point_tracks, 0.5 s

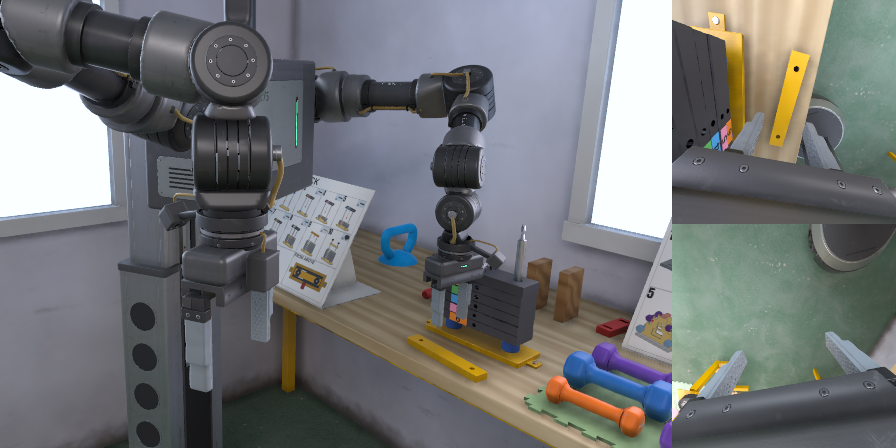R -107 133 645, -3 97 25, 36 -22 91, 110. L 217 175 1180, -3 97 26, -82 12 -56, 55. Base. Camera 1308, 3 -97 -25
0: (231.6, 240.0, 0.615)
1: (197.5, 378.6, 0.586)
2: (261.6, 327.4, 0.704)
10: (454.0, 254.7, 1.149)
11: (434.6, 318.8, 1.159)
12: (462.7, 310.6, 1.201)
base: (0.000, 0.000, 0.000)

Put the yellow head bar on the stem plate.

0: (231.4, 240.0, 0.615)
1: (197.2, 378.6, 0.586)
2: (261.4, 327.3, 0.704)
10: (451.7, 267.4, 1.154)
11: (432.4, 331.2, 1.164)
12: (460.7, 322.9, 1.205)
